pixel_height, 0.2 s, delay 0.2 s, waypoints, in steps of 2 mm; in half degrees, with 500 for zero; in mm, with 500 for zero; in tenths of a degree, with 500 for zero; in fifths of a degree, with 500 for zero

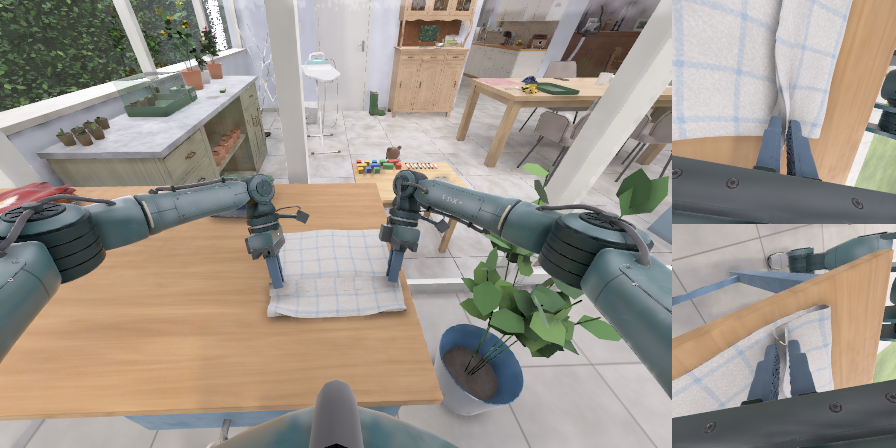R 130 454 371, -16 85 -49, 2 -50 -87, 12. L -130 453 352, 19 85 -48, 2 -50 -87, 8. Base. Head 0 39. Camera 1304, 0 63 78, 100 0 0

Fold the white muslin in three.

R391271427500500500514 L278277427500500500517 B500500500 E500500
